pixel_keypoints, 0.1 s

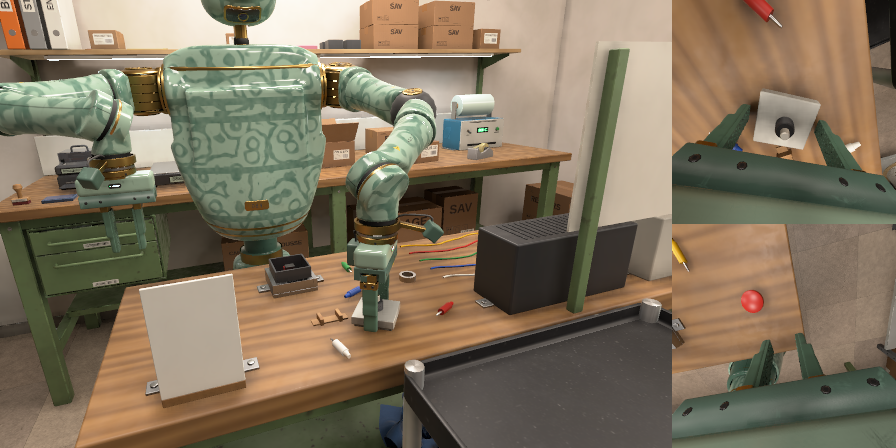R -361 33 708, 2 95 32, -94 13 -31, 30. L 67 137 663, 3 95 31, -29 30 -91, 85. Camera 361, -3 -95 -32

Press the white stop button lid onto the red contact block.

R280426500 L540521500537635540543613464
